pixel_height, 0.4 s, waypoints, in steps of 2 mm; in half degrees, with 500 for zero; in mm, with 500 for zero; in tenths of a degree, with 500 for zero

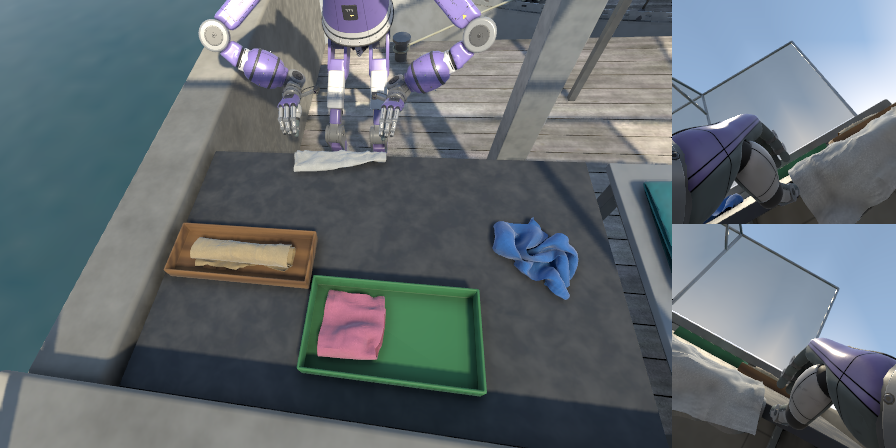R -224 818 875, 3 57 -82, -8 -82 -57, 24, tips 15 27 124, 21 66 126, 4 67 126, -13 67 122. L 66 829 840, -23 50 -83, 8 86 50, 32, tips 15 -24 124, 21 -70 125, 4 -70 125, -13 -71 121. Base. Camera 1647, -9 85 52, 99 11 0

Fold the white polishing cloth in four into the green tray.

R292129416501498498510t500495500i500505500m500505500r500505500 L383132408499500500503t500502500i500499500m500499500r500498500 B500500500
